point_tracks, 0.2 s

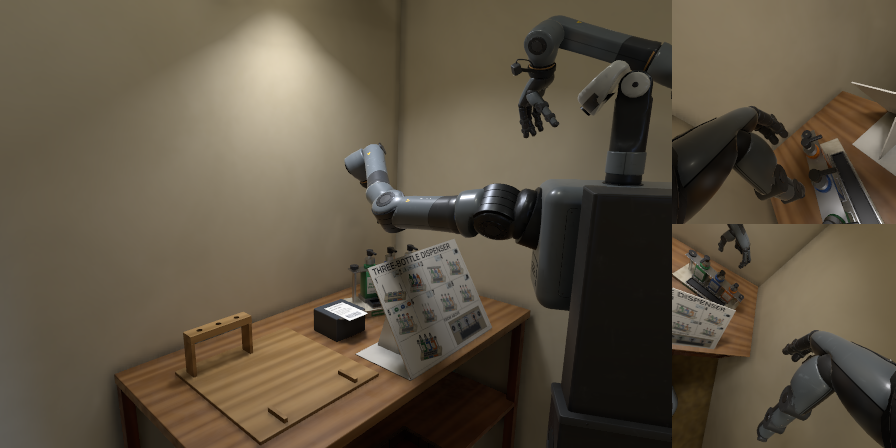R 540 -254 1225, 36 93 3, -11 1 99, 96, tips 17 -13 122, 29 106 123, 6 107 125, -18 107 121. L 183 -23 1595, 9 98 17, -83 17 -53, 70, tips 17 -3 123, 27 -90 125, 6 -90 124, -13 -40 66. Base. Camera 653, -1 -97 -23
0: (524.2, 83.6, 1.221)
1: (552.9, 121.5, 1.167)
2: (528.6, 131.0, 1.283)
3: (0.017, -0.013, 0.122)
4: (0.029, 0.106, 0.123)
5: (0.006, 0.107, 0.125)
6: (-0.018, 0.107, 0.121)
10: (386.0, 181.2, 1.575)
11: (378.3, 218.2, 1.571)
12: (398.4, 214.1, 1.619)
13: (0.017, -0.003, 0.123)
14: (0.027, -0.090, 0.125)
15: (0.006, -0.090, 0.124)
16: (-0.013, -0.040, 0.066)
base: (0.000, 0.000, 0.000)

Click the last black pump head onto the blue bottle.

done
